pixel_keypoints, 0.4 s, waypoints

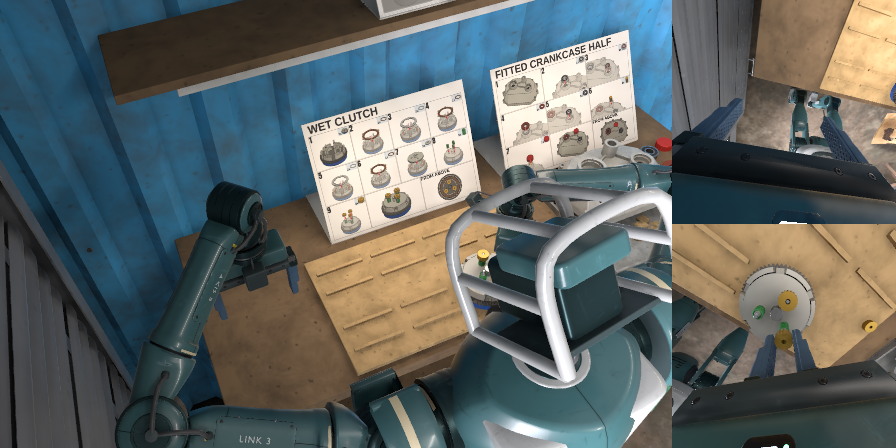R 356 70 1287, 6 68 73, 33 -70 63, 24. L -125 119 983, 6 68 73, 92 -32 22, 110. Base. Camera 1126, -6 -68 -73

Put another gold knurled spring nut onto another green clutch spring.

R675491501666558503668540499 L409536500
